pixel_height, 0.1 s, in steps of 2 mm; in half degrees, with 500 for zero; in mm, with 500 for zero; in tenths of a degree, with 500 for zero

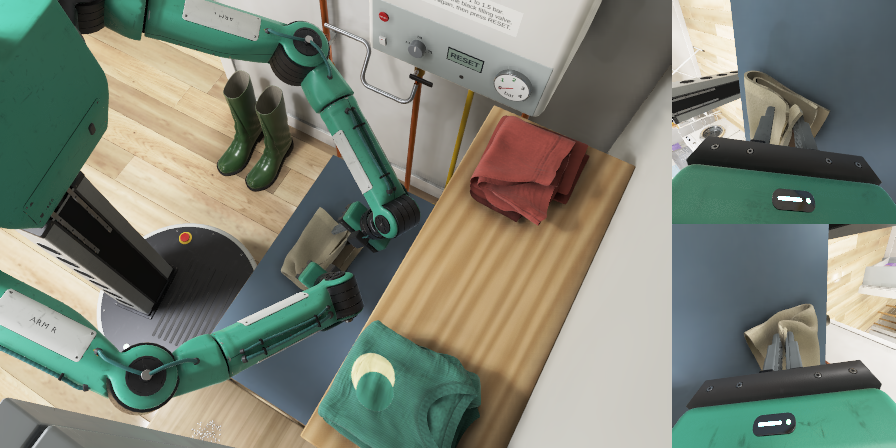R -123 1198 399, -34 83 44, -70 -54 47, 6. L -57 1207 506, -55 82 17, 69 55 -47, 28. Base. Camera 2142, -6 91 40, 100 6 0

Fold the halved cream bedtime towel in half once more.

R313279471500500500499 L343235465 B500500500
